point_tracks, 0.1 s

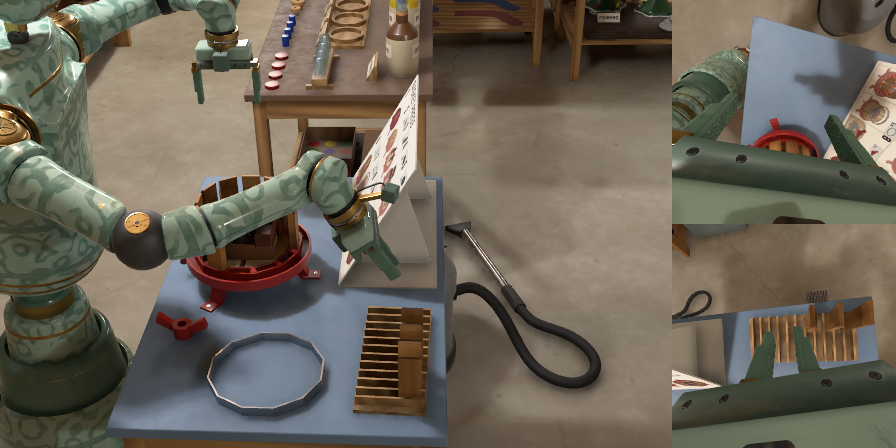R 93 71 1617, 57 69 46, 3 54 -84, 24. L -227 -270 2056, 4 84 54, 100 0 -9, 110. Base. Camera 1915, -4 -84 -53
0: (350.4, 216.0, 1.562)
1: (389.4, 258.0, 1.635)
2: (391.5, 273.1, 1.598)
10: (222.0, 42.9, 1.992)
11: (258.4, 95.9, 2.050)
12: (198.0, 96.4, 2.062)
base: (0.000, 0.000, 0.000)

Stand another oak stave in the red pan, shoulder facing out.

0: (368.0, 229.4, 1.544)
1: (408.6, 274.8, 1.609)
2: (407.4, 290.4, 1.572)
10: (222.1, 42.8, 1.992)
11: (258.4, 95.8, 2.051)
12: (198.0, 96.4, 2.062)
